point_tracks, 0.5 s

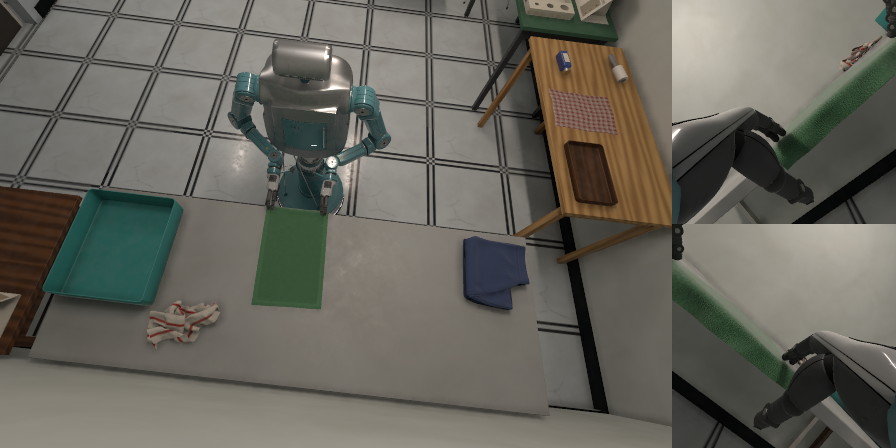R -308 -104 1551, -12 88 45, -4 45 -89, 89, tips 15 -4 125, 21 98 127, 4 102 126. L -61 -77 1555, -11 89 45, 3 -45 89, 86, tips 15 3 125, 21 -98 126, 4 -98 125. Base. Camera 2195, 6 -38 -92
0: (273.0, 178.7, 1.496)
1: (274.7, 197.6, 1.599)
2: (270.0, 206.3, 1.502)
3: (0.015, -0.004, 0.125)
4: (0.021, 0.098, 0.127)
5: (0.004, 0.102, 0.126)
10: (324.9, 184.5, 1.501)
11: (323.3, 203.2, 1.603)
12: (321.9, 211.9, 1.508)
13: (0.015, 0.003, 0.125)
14: (0.021, -0.098, 0.126)
15: (0.004, -0.098, 0.125)
base: (0.000, 0.000, 0.000)

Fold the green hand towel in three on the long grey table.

0: (273.5, 179.7, 1.509)
1: (274.1, 201.3, 1.593)
2: (270.0, 206.5, 1.501)
3: (0.016, 0.001, 0.124)
4: (0.021, 0.092, 0.126)
5: (0.004, 0.093, 0.125)
10: (324.7, 185.5, 1.514)
11: (322.7, 206.9, 1.596)
12: (321.7, 212.2, 1.507)
13: (0.015, -0.002, 0.124)
14: (0.021, -0.093, 0.126)
15: (0.004, -0.091, 0.125)
